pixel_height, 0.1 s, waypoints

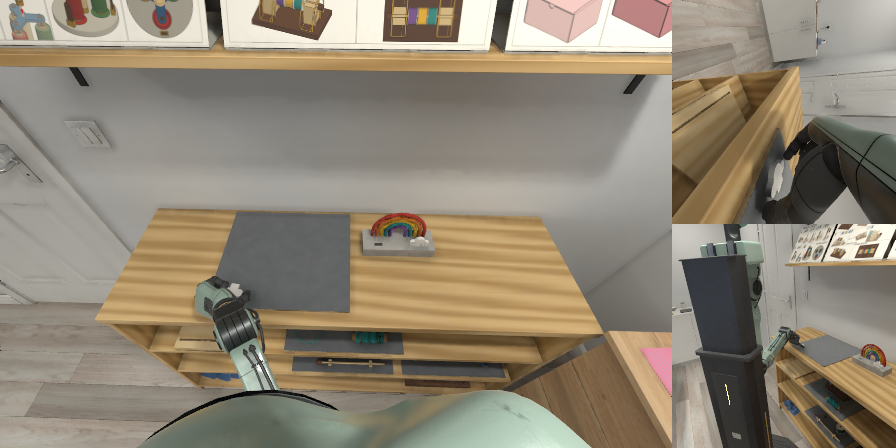R -293 762 406, 12 68 73, -99 -1 17, 46, tips 19 11 149, 20 101 150, 8 52 89, -13 49 79. Base. Head -40 49. Camera 789, 0 76 65, 100 0 0

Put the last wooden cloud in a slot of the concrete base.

R230292021500500500496t500504500i500498500m500500500r500500500 B500500500 E503499
